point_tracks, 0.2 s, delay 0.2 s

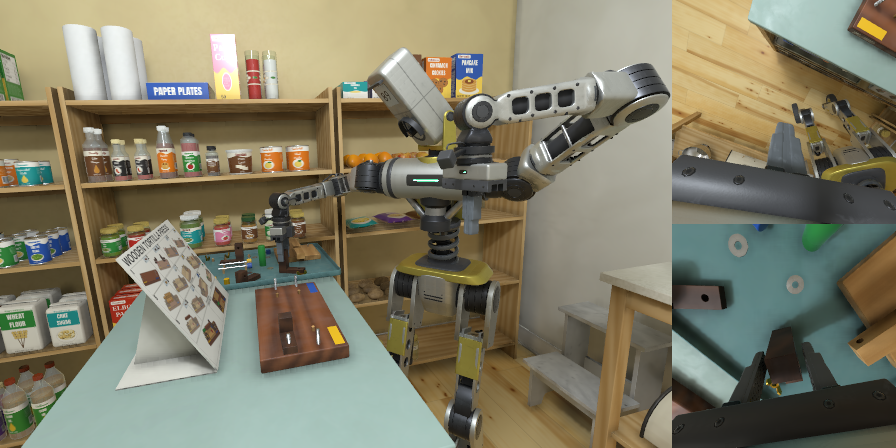R -196 121 1306, 4 98 20, 23 -21 95, 45. L 257 7 663, 5 98 20, -43 -16 89, 0. Base. Camera 439, -4 -98 -20
0: (280.4, 223.9, 1.282)
1: (279.6, 257.8, 1.275)
2: (286.0, 252.7, 1.337)
10: (472.3, 162.8, 0.639)
11: (466.2, 225.8, 0.672)
12: (474.3, 227.6, 0.654)
base: (0.000, 0.000, 0.000)

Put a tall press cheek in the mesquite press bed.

0: (280.3, 221.7, 1.280)
1: (280.7, 254.6, 1.286)
2: (284.6, 251.6, 1.323)
